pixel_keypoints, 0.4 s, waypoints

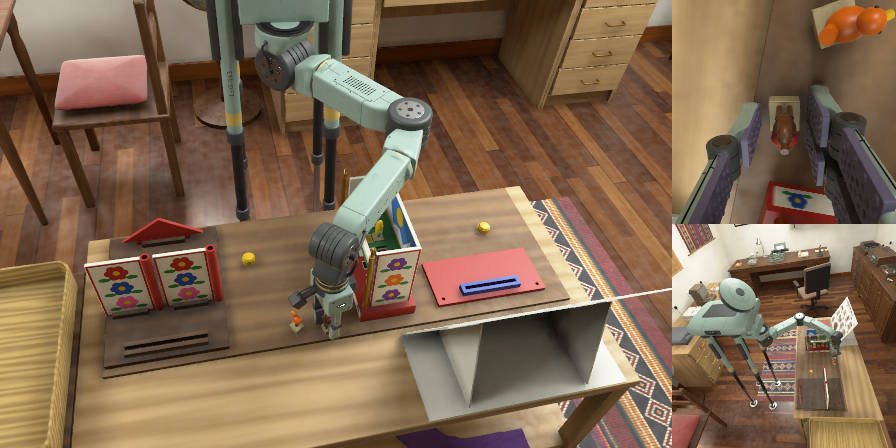R -13 205 1186, -4 67 74, -44 -68 59, 32. Base. Camera 1782, 5 -68 -74

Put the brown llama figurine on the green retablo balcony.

R494595500495652508490641492 B500500500
